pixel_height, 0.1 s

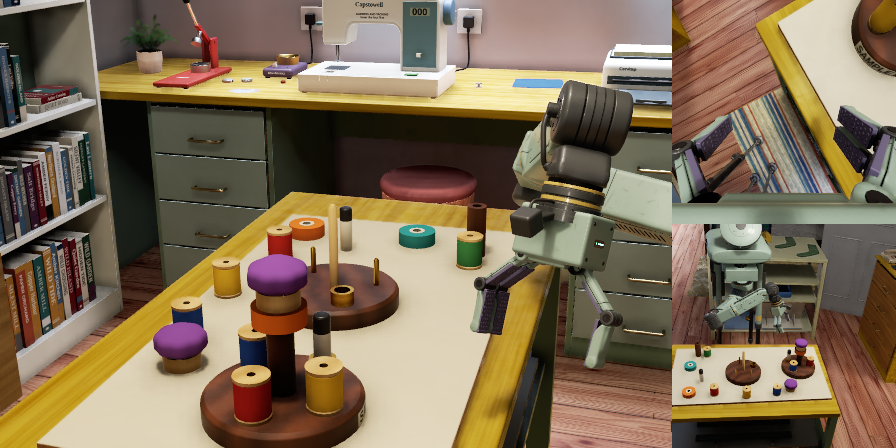R 199 433 831, -24 92 -30, -68 6 73, 120. Base. Camera 537, -1 33 94, 100 2 0

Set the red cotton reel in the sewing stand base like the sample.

R537348105500500500500 B520500499
